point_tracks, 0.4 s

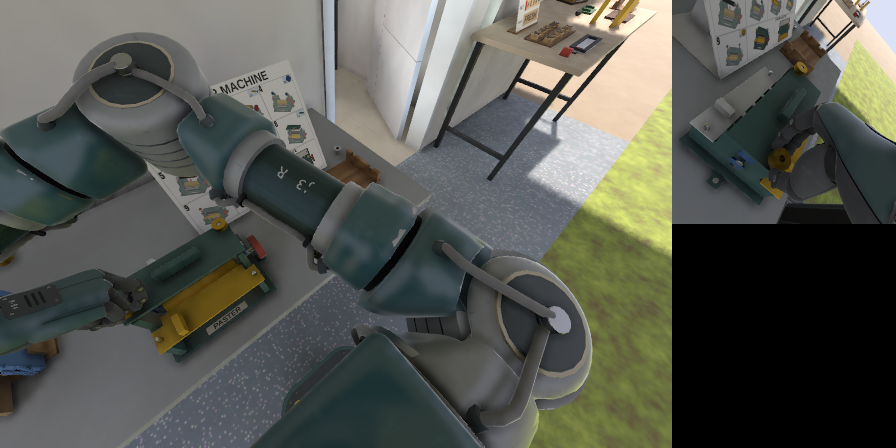R -340 136 376, 0 55 84, 63 -65 43, 19, tips 14 29 124, 25 64 126, 6 64 125, -10 42 57, -22 42 51. Base. Head -39 57. Camera 548, 0 -55 -84
0: (41.0, 283.8, 0.275)
1: (106.2, 319.7, 0.367)
2: (131.7, 299.6, 0.384)
3: (0.014, 0.029, 0.124)
4: (0.025, 0.064, 0.126)
5: (0.006, 0.064, 0.125)
6: (-0.010, 0.042, 0.057)
7: (-0.022, 0.042, 0.051)
base: (0.000, 0.000, 0.000)
head: (-0.685, 0.989)

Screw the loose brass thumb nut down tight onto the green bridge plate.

0: (41.0, 283.7, 0.276)
1: (111.0, 309.2, 0.376)
2: (127.0, 308.8, 0.377)
3: (0.018, 0.044, 0.120)
4: (0.023, 0.055, 0.123)
5: (0.006, 0.058, 0.123)
6: (-0.010, 0.043, 0.056)
7: (-0.021, 0.042, 0.051)
